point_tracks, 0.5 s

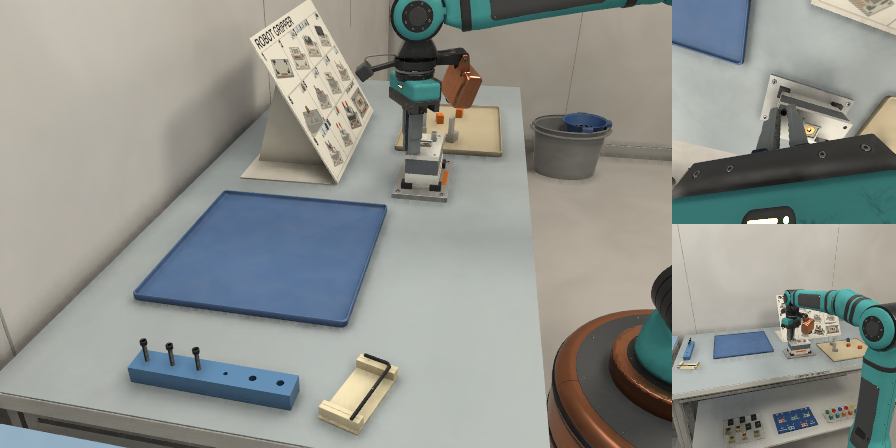R 133 -138 1083, 2 89 45, -28 -43 86, 12. Camera 495, -2 -87 -48
0: (413.1, 76.0, 1.029)
1: (414.2, 147.2, 1.070)
2: (407.1, 141.4, 1.097)

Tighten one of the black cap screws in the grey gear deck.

0: (413.4, 64.8, 1.019)
1: (417.8, 136.3, 1.063)
2: (404.4, 131.9, 1.085)
